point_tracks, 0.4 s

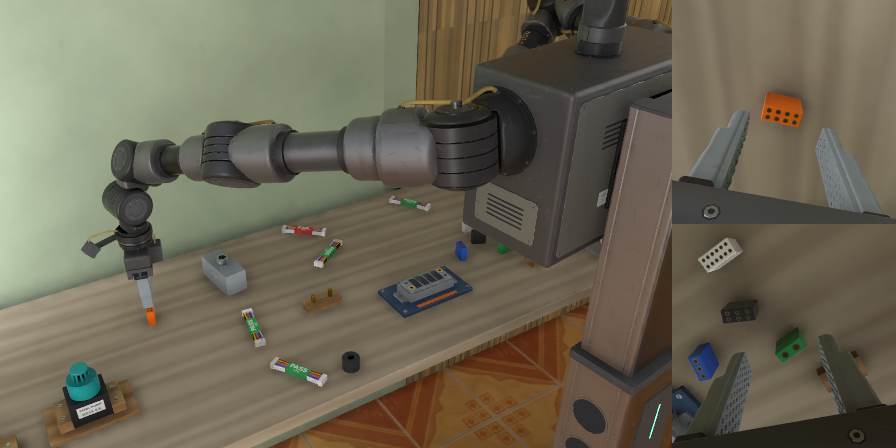R 386 -48 1528, 2 86 51, 98 -12 16, 52. L -382 139 1337, 3 86 51, -26 -48 84, 52. Base. Camera 858, -3 -86 -51
0: (508.0, 154.8, 1.466)
1: (487.5, 204.0, 1.522)
2: (517.0, 200.3, 1.533)
10: (135.1, 241.5, 1.276)
11: (145.7, 282.0, 1.367)
12: (146.4, 302.3, 1.306)
base: (0.000, 0.000, 0.000)

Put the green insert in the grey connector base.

0: (512.1, 174.8, 1.457)
1: (495.2, 226.7, 1.500)
2: (516.7, 216.8, 1.536)
10: (135.2, 241.4, 1.276)
11: (145.8, 281.9, 1.367)
12: (146.4, 302.2, 1.307)
